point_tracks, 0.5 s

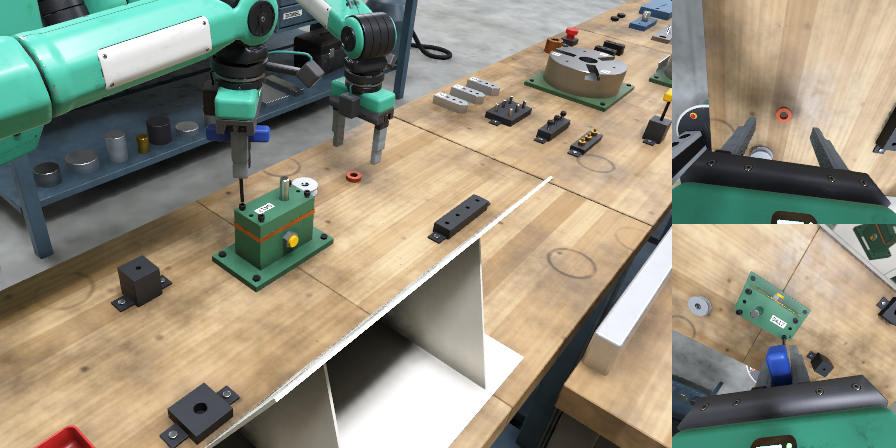R -130 -82 804, -7 81 59, 1 59 -81, 17. L 39 -141 1083, -7 81 58, 75 43 -51, 80. Camera 580, 7 -81 -58
0: (238.8, 80.4, 0.734)
1: (242.5, 156.5, 0.819)
2: (239.2, 170.3, 0.789)
10: (362.1, 85.8, 1.014)
11: (376.9, 157.1, 1.058)
12: (335.6, 137.6, 1.109)

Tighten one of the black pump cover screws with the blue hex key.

0: (239.8, 86.3, 0.738)
1: (239.8, 164.5, 0.816)
2: (243.1, 171.8, 0.801)
10: (362.1, 85.8, 1.014)
11: (376.9, 157.1, 1.058)
12: (335.5, 137.6, 1.109)
